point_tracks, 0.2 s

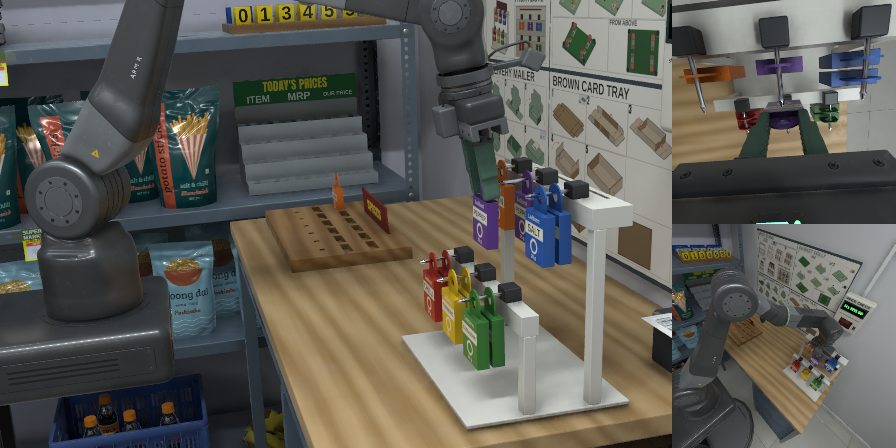R 189 -48 1048, 22 93 30, 19 26 -95, 31. Base. Camera 504, -6 -96 -27
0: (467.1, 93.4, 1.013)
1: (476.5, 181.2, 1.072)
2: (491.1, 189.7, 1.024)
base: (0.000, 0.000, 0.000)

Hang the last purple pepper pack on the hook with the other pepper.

0: (470.1, 93.0, 1.014)
1: (480.5, 181.7, 1.069)
2: (492.4, 188.5, 1.030)
